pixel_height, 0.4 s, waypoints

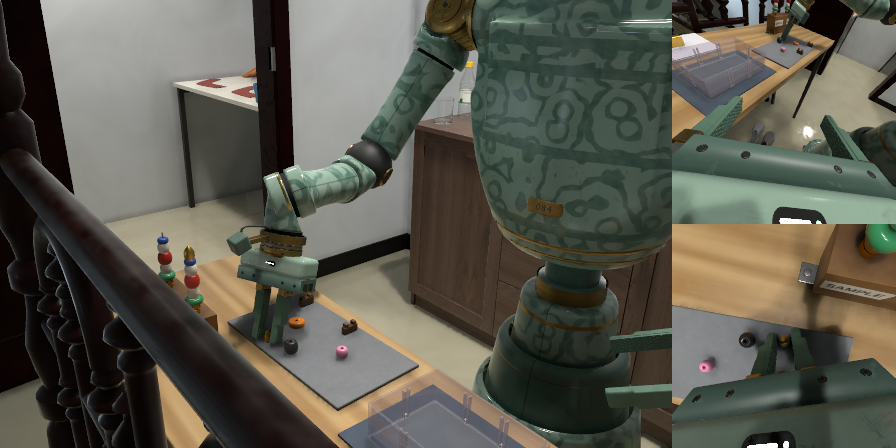R -106 476 774, -17 94 -31, -88 0 48, 21. L 335 422 599, -84 37 39, 43 2 90, 110. Base. Camera 497, 0 36 93, 100 1 0

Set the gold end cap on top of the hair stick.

R266328027500500500479 L619368075 B500500500
